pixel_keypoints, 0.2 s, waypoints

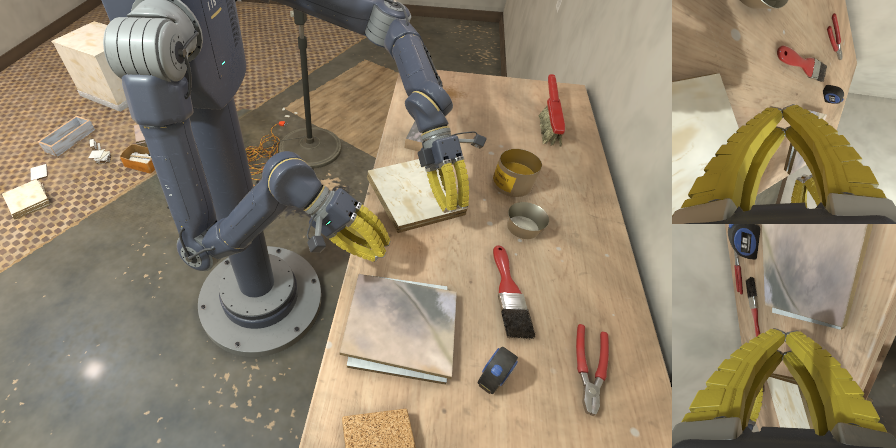R 93 55 857, 77 59 24, -53 39 76, 0. L 265 -34 932, 25 97 1, 20 -4 -98, 0. Camera 1640, -1 -66 -75

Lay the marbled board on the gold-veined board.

R498522449549569457542574457 L598413476616492476610492477
